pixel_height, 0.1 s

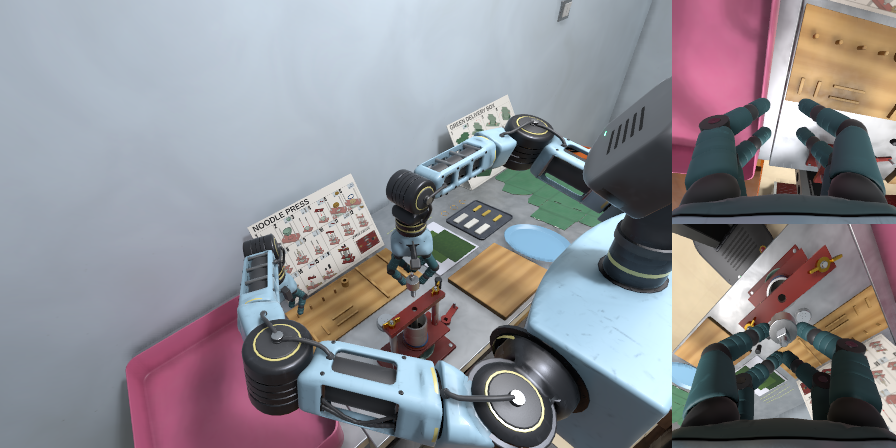R 75 546 491, -2 100 1, -100 -2 8, 23, tips 18 -20 130, 19 19 131, -19 3 131, -19 -7 130. L -241 657 508, 0 100 0, 70 0 71, 28, tips 18 22 131, 19 -22 131, -19 -23 131, -19 23 131. Base. Camera 832, -11 61 79, 98 17 0

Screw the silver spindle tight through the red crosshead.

R409282275499480500485t500518493i500472486m500473481r500526484 L288312175500500500501t500500500i500500500m500500500r500500500 B500500500
